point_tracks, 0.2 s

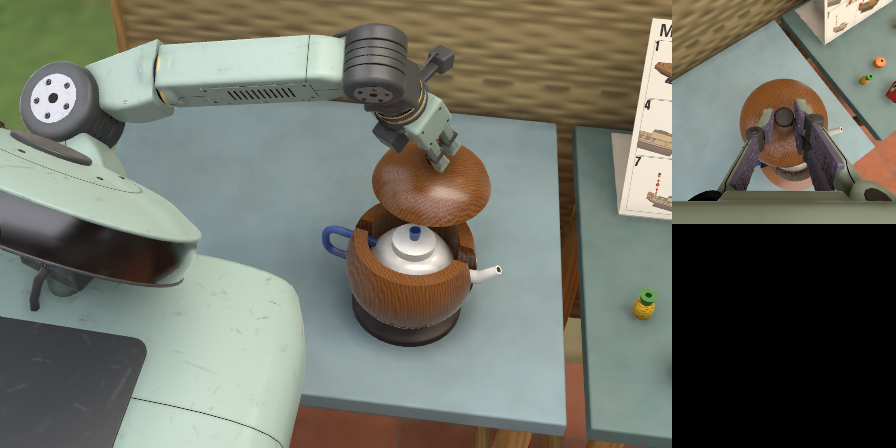R 126 -100 1317, 34 28 90, 74 51 -44, 24. Base. Camera 1147, 3 -68 -73
0: (406.8, 109.0, 1.210)
1: (419.4, 136.7, 1.327)
2: (446.3, 153.1, 1.307)
base: (0.000, 0.000, 0.000)

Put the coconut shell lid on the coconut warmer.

0: (393.5, 133.6, 1.185)
1: (411.6, 162.5, 1.300)
2: (432.9, 176.3, 1.284)
